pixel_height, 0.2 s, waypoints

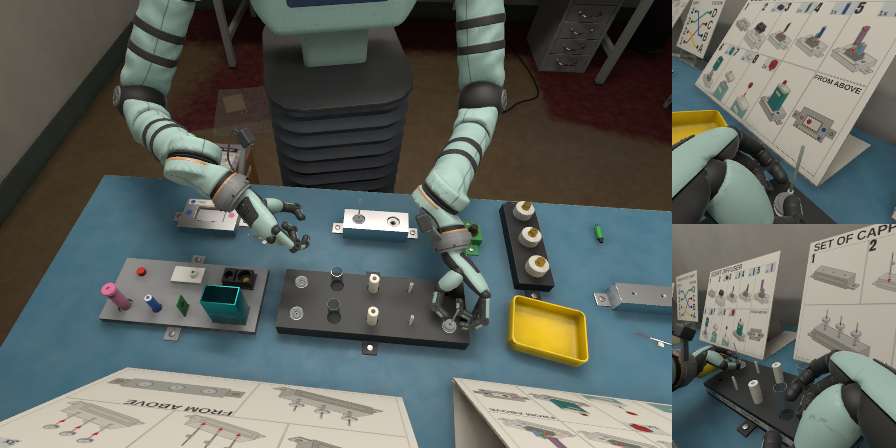R -50 510 365, 81 56 18, 22 0 -98, 18, tips 13 18 91, 14 61 91, 5 37 63. L 171 575 228, -42 55 -72, -86 0 51, 6, tips 15 -26 91, 15 -53 92, 5 -37 62. Camera 618, -1 81 59, 100 1 0

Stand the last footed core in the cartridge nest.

R307228108t500500501i500500500m500499500 L449327040500500500500t500500500i500500500m500500500
